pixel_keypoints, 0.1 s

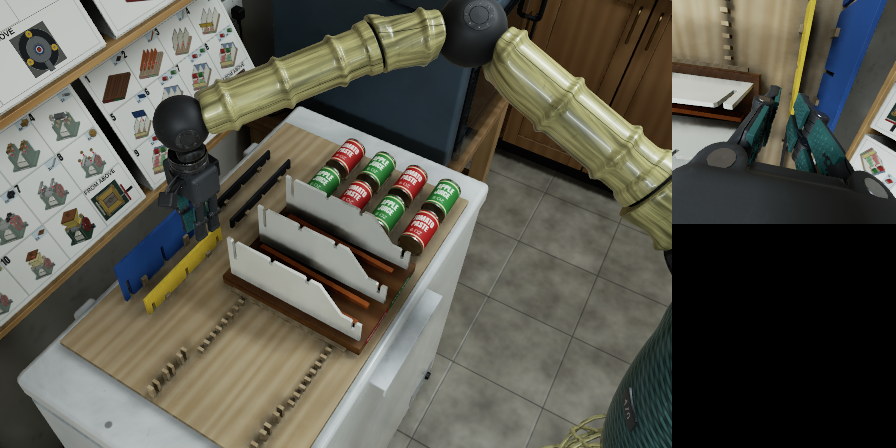R -245 -3 1180, -3 66 75, -76 -50 41, 20. Camera 1884, 4 -66 -75

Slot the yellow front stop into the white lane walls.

R351434519368510519351496517
